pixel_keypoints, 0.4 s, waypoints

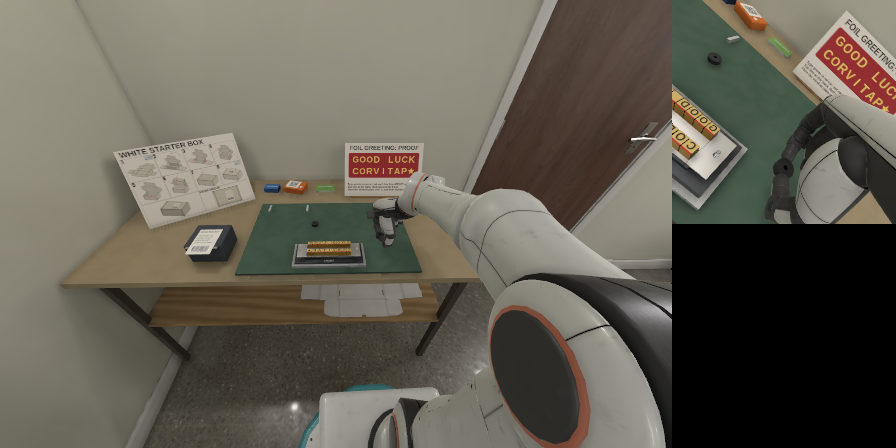R 152 46 761, 0 76 65, -17 -64 75, 8, tips 25 45 154, 26 86 157, 9 62 94, -14 58 85, -30 58 76. Base. Head -3 40. Camera 590, 0 -77 -64

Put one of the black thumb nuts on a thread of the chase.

R529481466527528473525523464t501508498i501492497m500500496r499501496l500501497 B500500500
